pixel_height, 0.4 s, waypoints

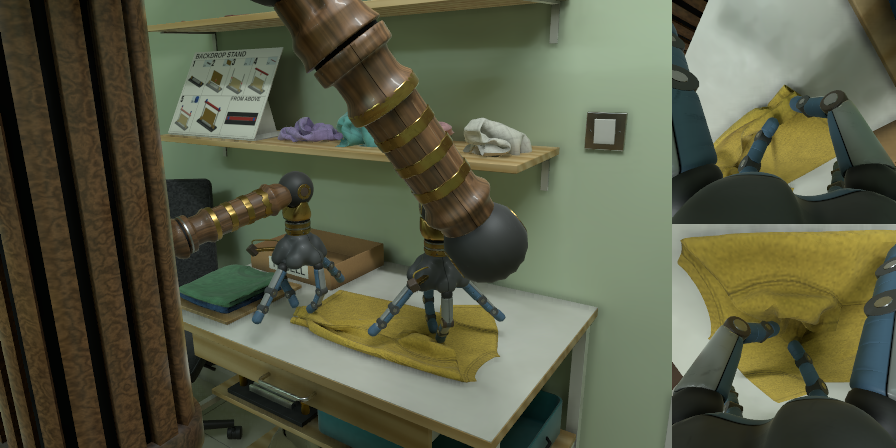R 199 580 1143, 0 100 0, -16 0 99, 25, tips 0 -22 179, 143 0 160, 0 22 179, -146 0 158. L -103 564 1273, 0 100 0, -77 0 64, 31, tips 0 25 179, 146 0 158, 0 -25 179, -145 0 158. Base. Camera 617, -1 28 96, 100 4 0

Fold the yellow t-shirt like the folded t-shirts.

R435333028500500500501t500500500i504500496m500500500r499500500 L304311033500500500499t500500500i500500500m500500501r500500500 B500500500
